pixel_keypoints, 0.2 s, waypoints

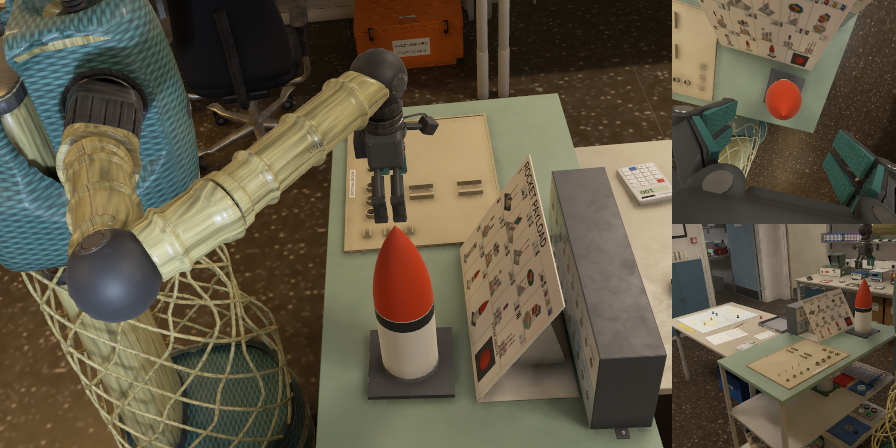R 93 -46 1374, 13 74 66, -6 68 -73, 112. Base. Camera 1349, -13 -73 -67

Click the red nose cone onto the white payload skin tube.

done
